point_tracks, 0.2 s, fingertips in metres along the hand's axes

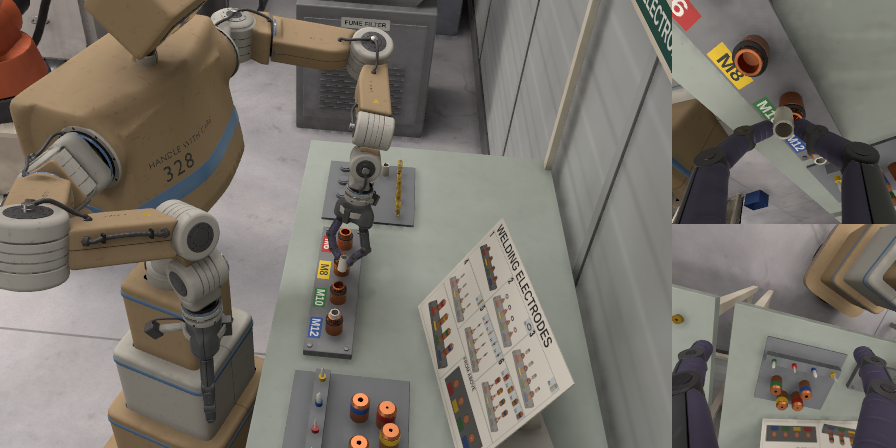R -202 244 1180, -3 75 66, -12 -66 74, 126, tips 0 -74 146, 0 74 147. L 19 74 1621, -18 85 49, 82 40 -41, 15, tips 0 16 145, 0 -16 146. Base. Camera 1245, 4 -75 -66
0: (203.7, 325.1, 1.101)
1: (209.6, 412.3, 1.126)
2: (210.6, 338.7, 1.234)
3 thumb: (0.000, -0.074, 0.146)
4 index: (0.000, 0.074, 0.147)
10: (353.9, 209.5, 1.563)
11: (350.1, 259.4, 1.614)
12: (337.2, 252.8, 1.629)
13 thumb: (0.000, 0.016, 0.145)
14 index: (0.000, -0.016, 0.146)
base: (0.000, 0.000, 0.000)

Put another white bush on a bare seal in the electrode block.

10: (351.6, 217.6, 1.550)
11: (345.0, 266.6, 1.603)
12: (337.4, 262.7, 1.611)
13 thumb: (0.000, 0.009, 0.143)
14 index: (0.000, -0.005, 0.141)
